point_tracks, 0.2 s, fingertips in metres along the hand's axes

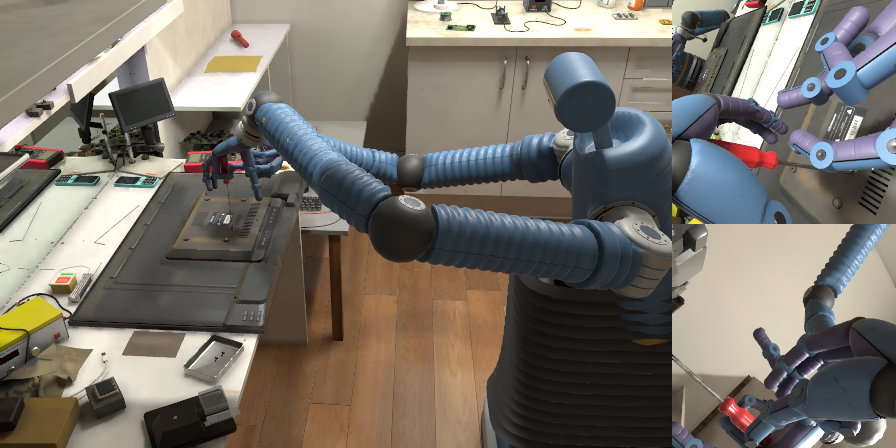R -228 -137 1649, -61 29 -73, 79 31 -53, 33, tips 15 18 144, 23 66 142, 6 66 142, -9 31 71. L -240 -79 1617, -5 92 38, 86 23 -45, 116, tips 15 27 139, 24 -111 142, 6 -111 142, -9 -31 71. Camera 952, -3 -85 -52
0: (274.9, 155.8, 1.737)
1: (233.8, 163.9, 1.663)
2: (249.3, 169.6, 1.635)
3 thumb: (0.015, 0.018, 0.144)
4 index: (0.023, 0.066, 0.142)
5 middle: (0.006, 0.066, 0.142)
6 ring: (-0.009, 0.031, 0.071)
10: (233.7, 141.0, 1.571)
11: (257.4, 195.8, 1.586)
12: (211.9, 183.8, 1.648)
13 thumb: (0.015, 0.027, 0.139)
14 index: (0.024, -0.111, 0.142)
15 middle: (0.006, -0.111, 0.142)
16 ring: (-0.009, -0.031, 0.071)

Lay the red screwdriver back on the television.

0: (267.5, 160.8, 1.718)
1: (225.5, 169.1, 1.644)
2: (241.0, 175.0, 1.616)
3 thumb: (0.015, 0.018, 0.145)
5 middle: (0.006, 0.066, 0.143)
10: (233.5, 143.4, 1.574)
11: (257.7, 197.9, 1.588)
12: (212.2, 186.6, 1.650)
14 index: (0.023, -0.111, 0.142)
16 ring: (-0.009, -0.032, 0.072)
